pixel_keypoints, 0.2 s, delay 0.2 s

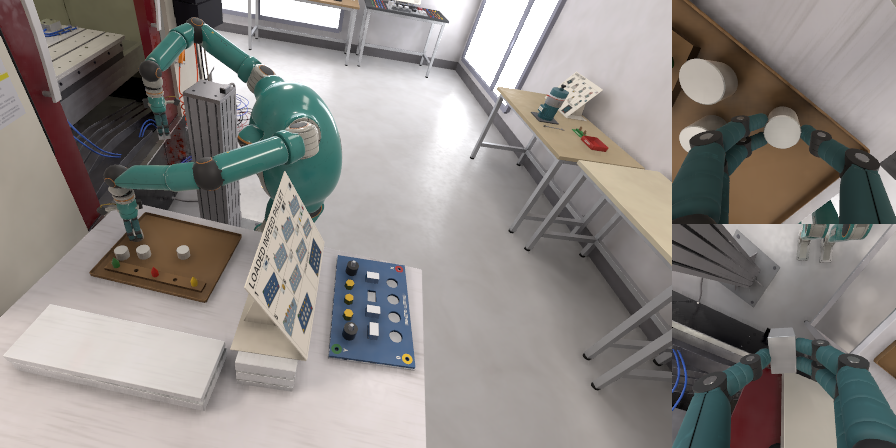R -705 -381 1412, -15 73 66, 49 64 -59, 23, tips 0 -21 145, 12 18 146, -12 19 146. L -697 25 1209, -16 72 68, -43 -67 61, 33, tips 0 25 145, 12 -26 146, -12 -25 146. Base. Camera 969, 15 -73 -67

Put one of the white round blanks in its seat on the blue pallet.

R322317498327357495328362502t500516494i500487495m500489496 L291466492299500489300511497t500489497i500510498m500509498 B500500500
